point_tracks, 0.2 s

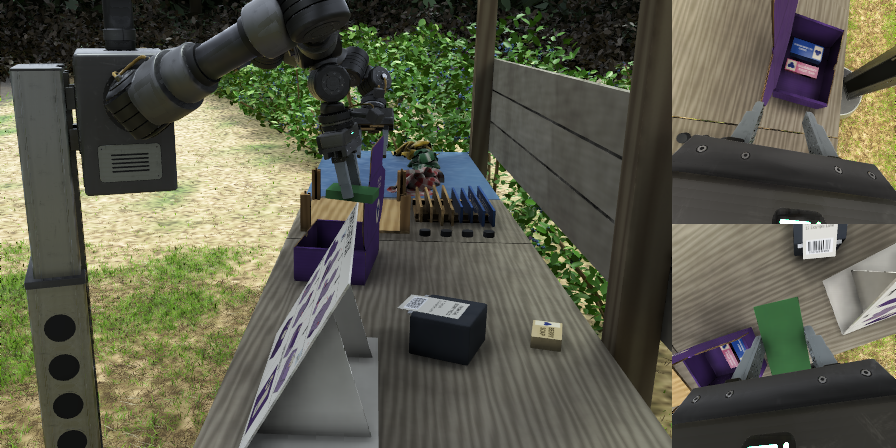R 31 -71 1384, 21 94 25, -28 31 -91, 54. L 93 -188 1850, -5 95 -32, -99 -2 11, 55. Base. Camera 562, 1 -96 -27
0: (337.6, 127.4, 1.354)
1: (355.4, 182.1, 1.418)
2: (345.6, 191.9, 1.350)
10: (372.1, 110.8, 1.888)
11: (356.2, 151.6, 1.854)
12: (384.7, 151.7, 1.846)
base: (0.000, 0.000, 0.000)

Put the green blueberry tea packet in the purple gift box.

0: (321.8, 125.3, 1.397)
1: (339.1, 178.7, 1.460)
2: (330.3, 187.5, 1.396)
10: (372.1, 110.9, 1.888)
11: (356.2, 151.6, 1.855)
12: (384.7, 151.8, 1.846)
